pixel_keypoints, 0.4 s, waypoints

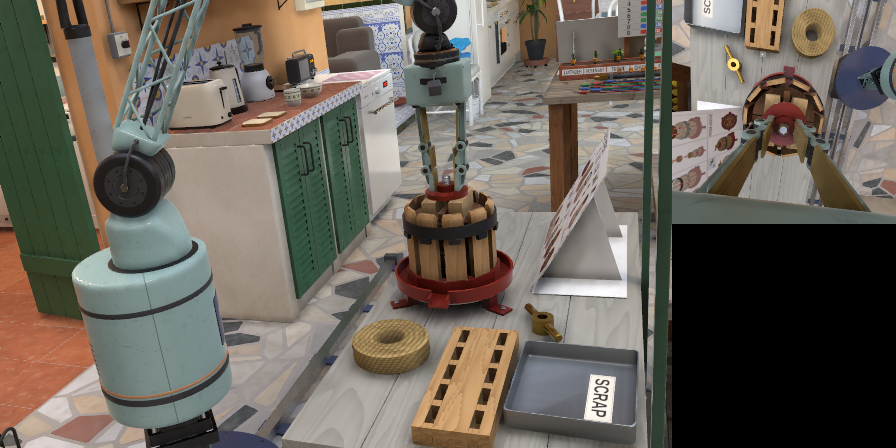R 230 -96 1456, 12 94 33, -92 -1 38, 39. Base. Camera 690, -13 -94 -33

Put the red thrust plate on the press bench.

R603315490618400491595401488 B500500500
